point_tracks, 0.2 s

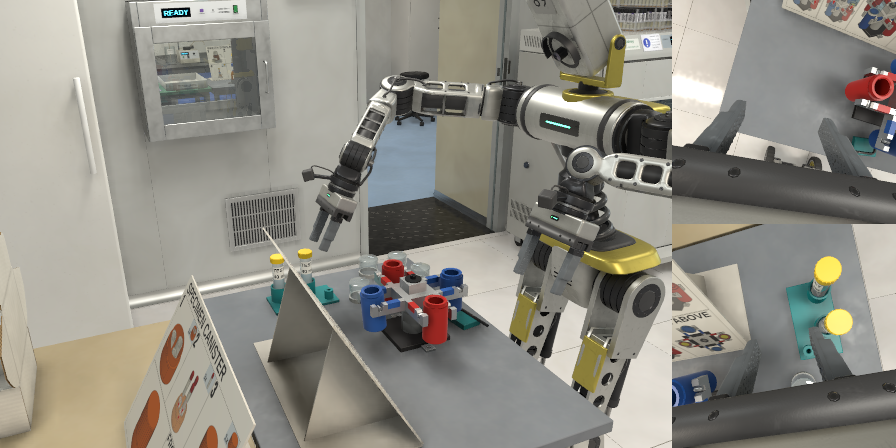R -37 39 1414, -39 91 17, -37 -32 87, 54. L 354 93 1079, -35 92 16, -44 -32 84, 80. Base. Camera 722, -3 -93 -36
0: (339.1, 191.9, 1.393)
1: (324.5, 245.6, 1.382)
2: (313.4, 234.4, 1.446)
10: (566.0, 212.8, 1.059)
11: (517.9, 265.6, 1.121)
12: (559.3, 288.0, 1.037)
base: (0.000, 0.000, 0.000)

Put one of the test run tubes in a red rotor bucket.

0: (318.1, 190.8, 1.409)
1: (302.7, 243.5, 1.397)
2: (292.6, 232.6, 1.461)
10: (566.0, 212.8, 1.059)
11: (517.9, 265.6, 1.121)
12: (559.2, 288.0, 1.037)
